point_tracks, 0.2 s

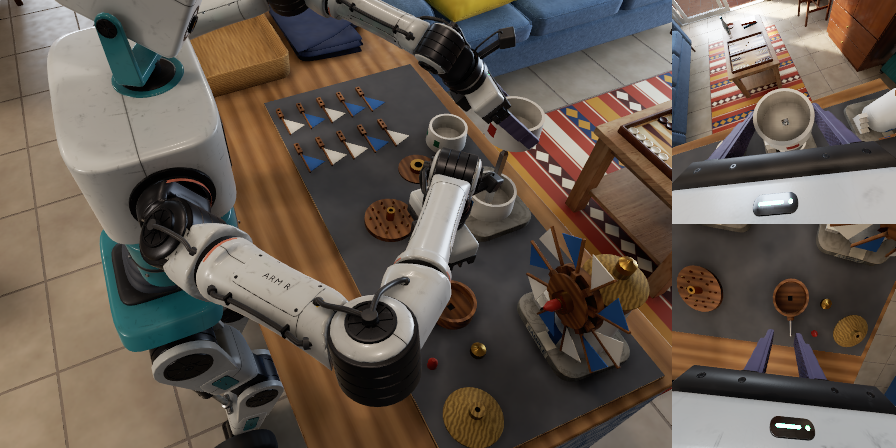R 161 90 924, 0 61 79, 38 73 -56, 38. L 340 -193 1002, 69 31 65, 21 78 -59, 99. Base. Camera 1770, -1 -61 -79
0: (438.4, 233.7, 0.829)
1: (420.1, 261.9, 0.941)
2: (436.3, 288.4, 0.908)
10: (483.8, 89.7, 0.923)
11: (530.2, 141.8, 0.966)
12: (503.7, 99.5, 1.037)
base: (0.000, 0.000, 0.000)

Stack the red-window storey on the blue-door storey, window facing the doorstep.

0: (438.5, 233.7, 0.829)
1: (420.2, 261.9, 0.941)
2: (436.5, 288.4, 0.908)
10: (479.6, 104.1, 0.948)
11: (523.9, 152.3, 0.994)
12: (500.6, 113.8, 1.059)
